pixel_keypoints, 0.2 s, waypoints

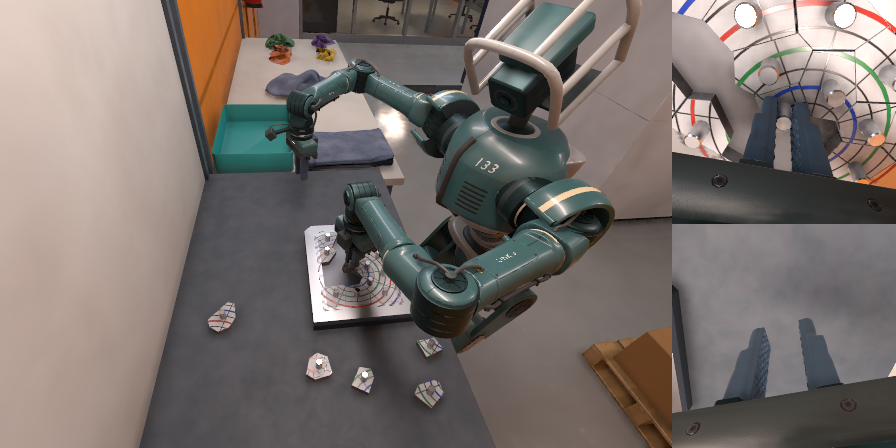R -104 -153 1000, -7 74 67, -49 -60 62, 26. L 42 94 853, -6 73 68, 57 58 -58, 13. Base. Camera 693, 6 -74 -68

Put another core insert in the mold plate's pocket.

R465368500 L520502501520561497510545504 B500500500
